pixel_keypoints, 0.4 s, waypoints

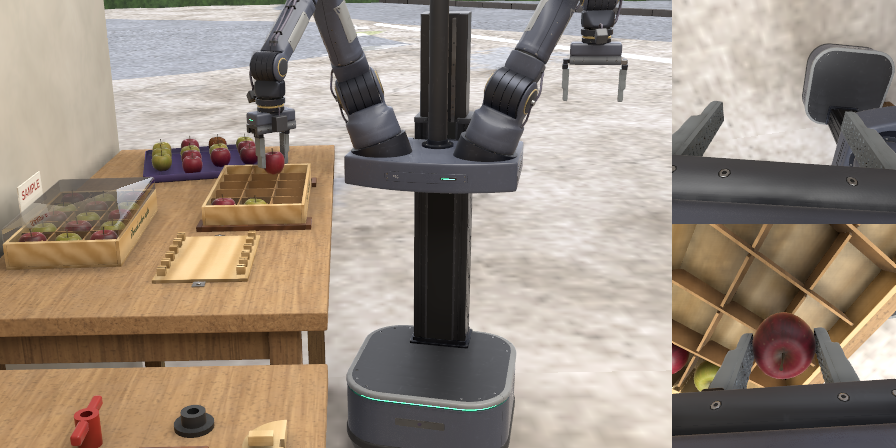R -150 -151 1995, 2 95 31, 78 -21 59, 54. L 591 -296 1924, 3 95 31, -96 -6 26, 110. Base. Camera 578, -3 -95 -31

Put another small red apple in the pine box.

R444344441436427440457418442 L757229500
